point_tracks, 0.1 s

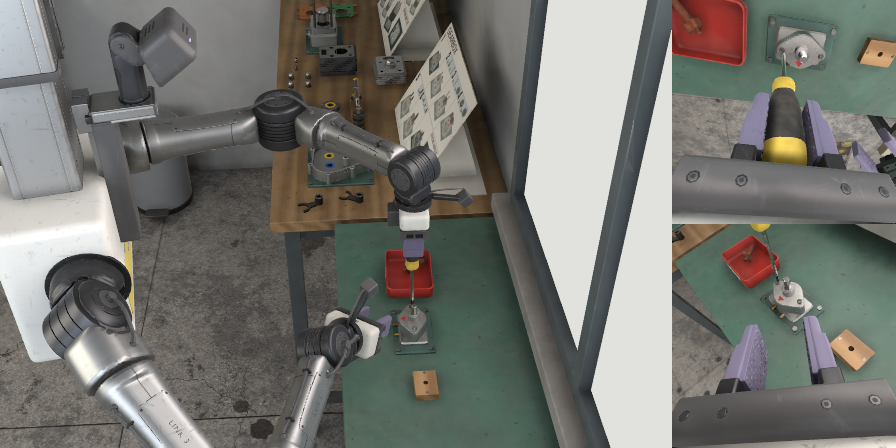R 69 180 1574, 51 -15 85, 84 31 -45, 36. L 148 39 1661, 4 78 62, -1 62 -78, 29. Base. Camera 1280, -4 -78 -62
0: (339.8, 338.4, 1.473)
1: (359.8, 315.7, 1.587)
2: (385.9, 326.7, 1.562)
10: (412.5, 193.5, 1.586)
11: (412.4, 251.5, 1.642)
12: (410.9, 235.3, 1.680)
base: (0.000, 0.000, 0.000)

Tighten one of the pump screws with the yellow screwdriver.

0: (339.9, 338.3, 1.473)
1: (360.0, 315.6, 1.587)
2: (386.1, 326.6, 1.562)
10: (413.2, 193.8, 1.585)
11: (414.9, 246.6, 1.653)
12: (409.6, 240.7, 1.667)
